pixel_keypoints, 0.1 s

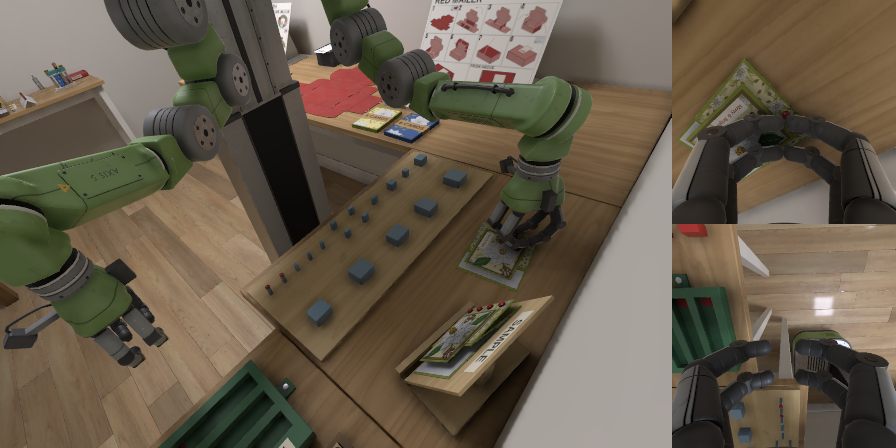R -289 173 491, 20 70 68, -70 -38 60, 22, tips 18 -19 131, 18 19 130, -18 19 131, -18 -19 130. L 356 30 620, 19 77 62, 97 -23 -1, 0, tips 19 8 131, 18 -8 131, -18 -8 131, -18 8 131. Base. Camera 1312, -18 -72 -67

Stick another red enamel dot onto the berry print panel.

R253603500314679503306657497t500499500i500500500m500500499r500500500 L695444500690519500677524500t500498499i500504498m500504498r500496498 B500500500
